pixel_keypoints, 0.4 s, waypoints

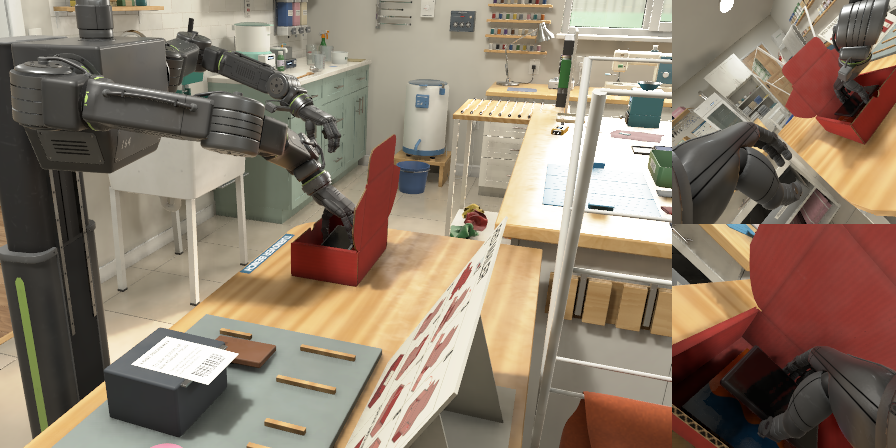R 11 30 1325, -3 94 34, 94 14 -31, 61, tips 13 5 105, 17 78 107, 3 78 105, -11 78 102, -23 77 91. L -27 -187 1551, 22 96 15, -79 8 61, 28, tips 12 -19 104, 20 -60 105, 5 -60 105, -8 -33 56, -18 -32 50. Base. Camera 535, 2 -94 -34

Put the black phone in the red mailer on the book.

R505458506490534505518540508t500527496i500490501m501490499r501493500l500500500 L478316500482389498495385501t500500500i500501500m500501500r500500500l500500499 B500500500
